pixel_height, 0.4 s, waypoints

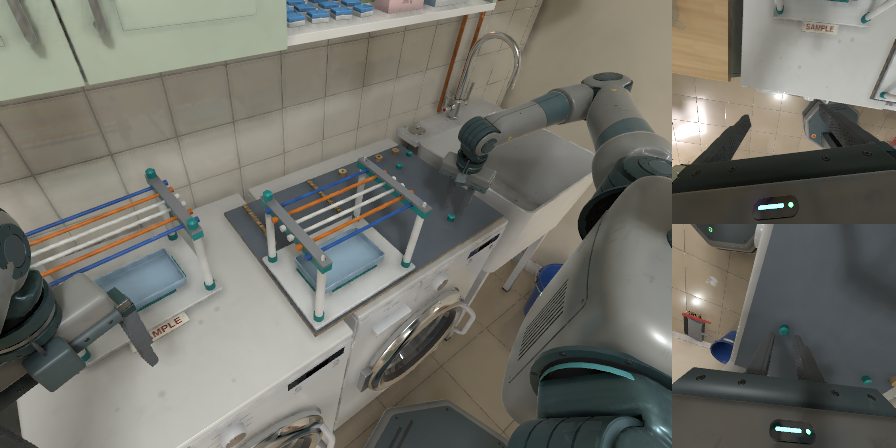R 390 672 782, 13 98 16, -79 0 61, 35. L -252 471 163, 0 100 0, 58 0 82, 128. Base. Camera 736, 5 70 71, 100 -7 0

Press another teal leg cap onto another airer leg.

R454207059500500500500 L094399265500500500500 B500500500
